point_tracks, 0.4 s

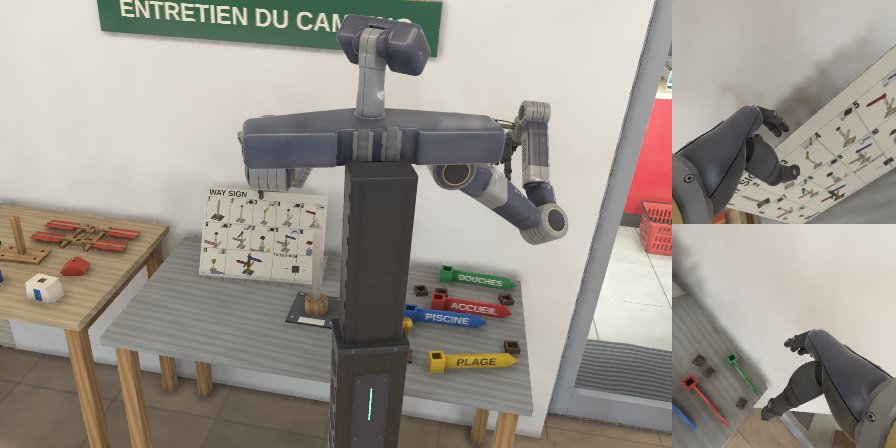R 483 -161 1839, -3 88 48, -13 -48 87, 96, tips 15 -12 123, 21 106 124, 4 106 125, -13 107 122, -28 104 102. L -240 -106 2121, -7 94 32, -22 30 -93, 56, tips 15 -12 125, 24 -83 125, 6 -83 125, -10 -40 63, -22 -39 57. Base. Camera 1938, 3 -88 -48
0: (506.4, 129.3, 1.782)
1: (507.1, 176.2, 1.789)
2: (492.9, 160.4, 1.890)
3: (0.015, -0.012, 0.123)
4: (0.021, 0.106, 0.124)
5: (0.004, 0.106, 0.125)
6: (-0.013, 0.107, 0.122)
7: (-0.028, 0.104, 0.102)
10: (265.3, 157.0, 2.082)
11: (260.3, 194.6, 2.085)
12: (267.6, 188.9, 2.156)
13: (0.015, -0.012, 0.125)
14: (0.024, -0.083, 0.125)
15: (0.006, -0.083, 0.125)
16: (-0.010, -0.040, 0.063)
17: (-0.022, -0.039, 0.057)
base: (0.000, 0.000, 0.000)

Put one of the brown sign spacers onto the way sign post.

0: (506.5, 129.3, 1.782)
1: (507.2, 176.3, 1.789)
2: (492.9, 160.4, 1.890)
10: (265.5, 144.0, 2.065)
11: (260.5, 181.9, 2.068)
12: (267.9, 176.5, 2.139)
15: (0.006, -0.082, 0.125)
16: (-0.010, -0.040, 0.066)
17: (-0.022, -0.040, 0.060)
